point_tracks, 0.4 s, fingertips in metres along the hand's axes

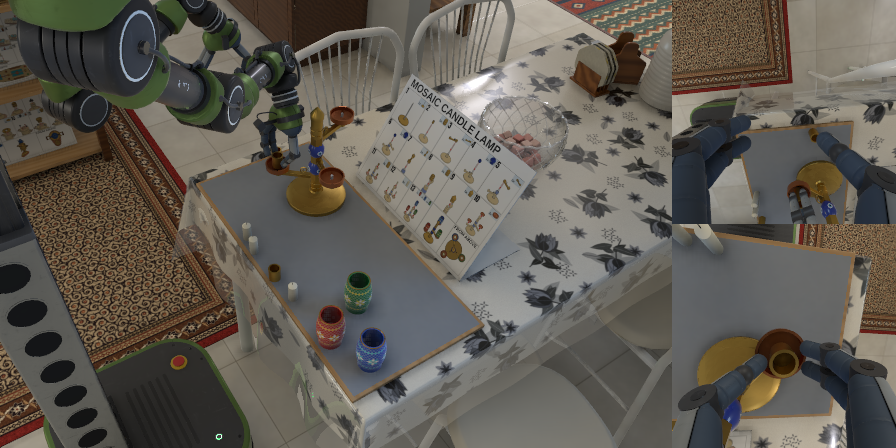R -140 -166 1537, -23 67 70, -66 -64 40, 33, tips 0 -26 146, 12 24 147, -12 25 147. L -274 -365 1592, -3 69 72, 93 -25 28, 66, tips 0 42 146, 12 -41 146, -12 -41 147. Base. Camera 1892, 3 -69 -72
0: (285.7, 114.6, 1.453)
1: (283.9, 160.7, 1.527)
2: (270.1, 147.6, 1.548)
3 thumb: (0.000, -0.026, 0.146)
4 index: (0.012, 0.024, 0.147)
5 middle: (-0.012, 0.025, 0.147)
10: (220.3, 33.0, 1.506)
11: (241.7, 73.5, 1.604)
12: (208.2, 79.9, 1.580)
13 thumb: (0.000, 0.042, 0.146)
14 index: (0.012, -0.041, 0.146)
15 middle: (-0.012, -0.041, 0.147)
base: (0.000, 0.000, 0.000)

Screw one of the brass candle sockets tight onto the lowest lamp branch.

0: (281.5, 110.0, 1.468)
1: (288.0, 155.1, 1.545)
2: (266.0, 153.9, 1.536)
3 thumb: (0.000, -0.025, 0.145)
10: (220.3, 33.0, 1.506)
11: (241.8, 73.5, 1.604)
12: (208.1, 79.9, 1.580)
